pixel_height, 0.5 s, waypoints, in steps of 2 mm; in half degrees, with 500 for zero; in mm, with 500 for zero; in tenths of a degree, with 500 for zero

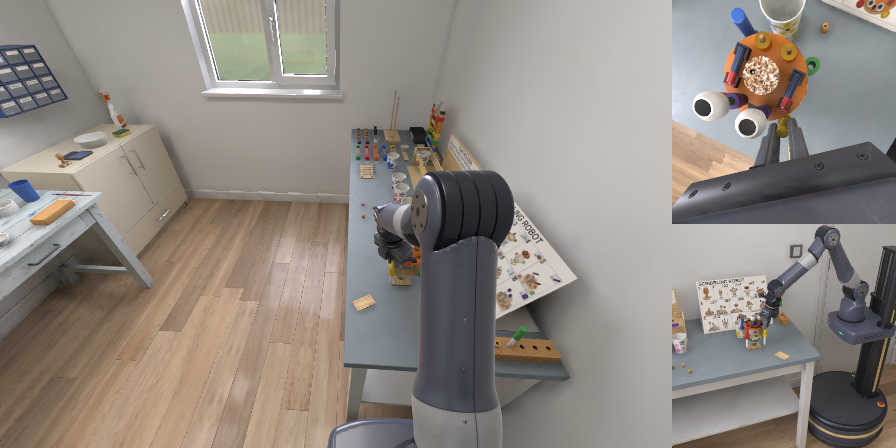R 186 623 546, 21 97 16, 60 0 -80, 14. Base. Camera 1528, 0 65 76, 100 0 0

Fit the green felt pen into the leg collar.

R393260453498500503515 B500500500
